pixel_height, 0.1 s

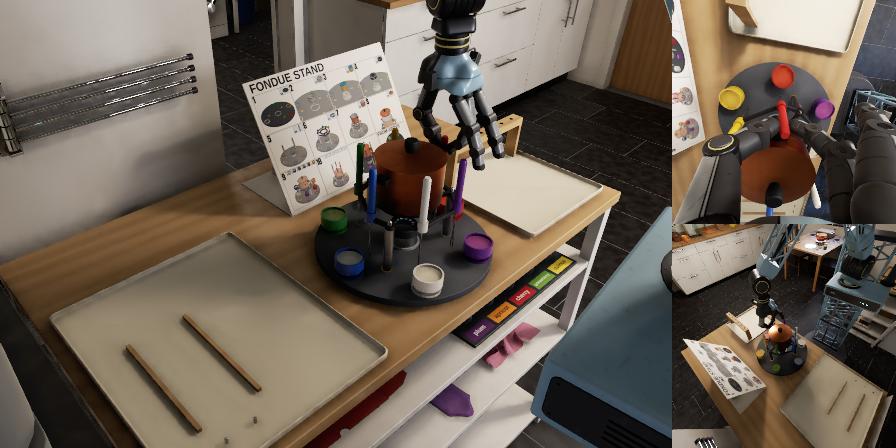R 213 513 1020, 4 100 -3, 73 -5 -68, 11, tips 0 -18 175, 30 100 175, 0 16 178, -30 95 176. Camera 727, 0 57 82, 100 0 0

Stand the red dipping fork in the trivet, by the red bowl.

R444139214500500500501t500500500i500500500m500499499r500501500
